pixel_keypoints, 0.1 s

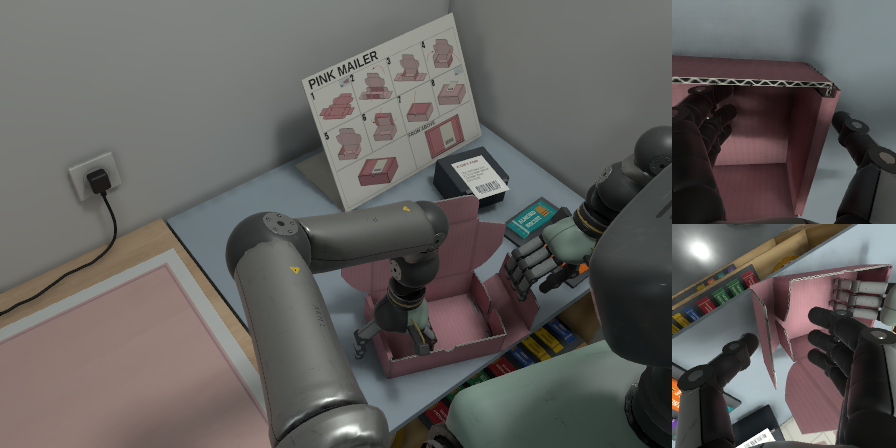R 337 103 1144, -42 68 60, -87 -11 -49, 47, tips 0 -34 145, 23 31 147, 0 31 147, -23 31 146. L 98 220 1196, -10 69 72, -96 12 -24, 92, tips 0 57 145, 23 -55 147, 0 -53 147, -23 -61 146. Base. Camera 1059, 0 -67 -74

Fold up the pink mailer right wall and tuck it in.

R755512510727583510701582515t500502499i500500500m500500500r500500500 L567629507523694504583680508t500500500i500483497m500499500r500506500 B500500500
